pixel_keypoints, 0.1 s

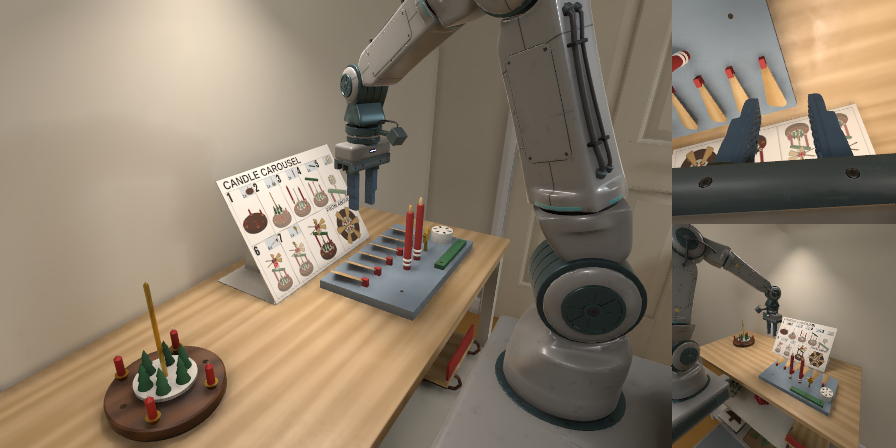R 52 -47 853, 0 92 40, -71 28 -64, 37. Base. Camera 544, -1 -92 -40

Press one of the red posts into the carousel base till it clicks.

R548374553554452550537462552 B500500500
